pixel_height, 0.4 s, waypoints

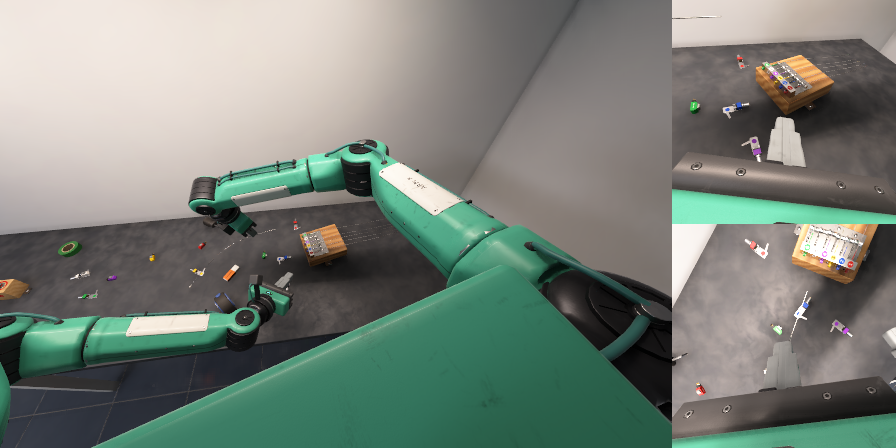R -265 574 420, 17 97 20, 79 -1 -62, 0. L -145 646 301, 31 47 83, 93 0 -36, 0. Base. Head -22 51. Camera 760, 0 78 62, 100 0 0

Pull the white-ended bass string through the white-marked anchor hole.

R274239108504500497500 L288276114500500500500 B500500500
